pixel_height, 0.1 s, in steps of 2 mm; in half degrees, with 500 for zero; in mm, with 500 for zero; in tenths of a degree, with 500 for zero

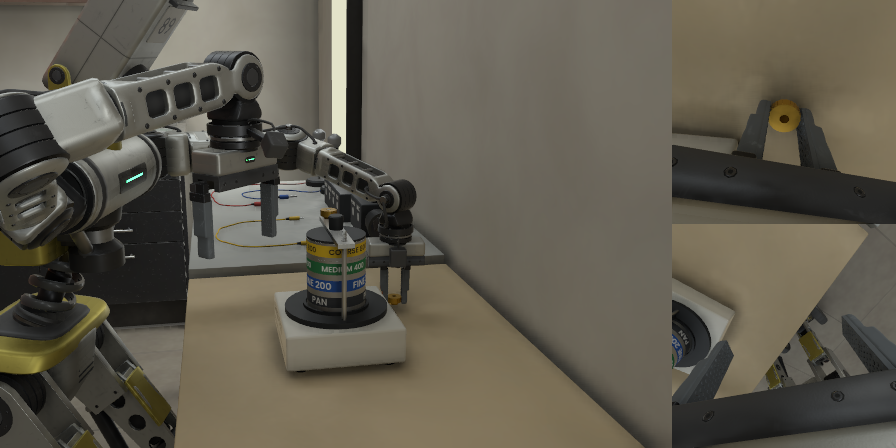R -128 245 851, 0 100 0, -57 0 -82, 110. L 118 492 1273, 0 100 0, 100 0 7, 28. Base. Camera 1298, 0 26 97, 100 0 0

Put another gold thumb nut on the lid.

R238236527500500500500 L394277424500468500490 B500500500
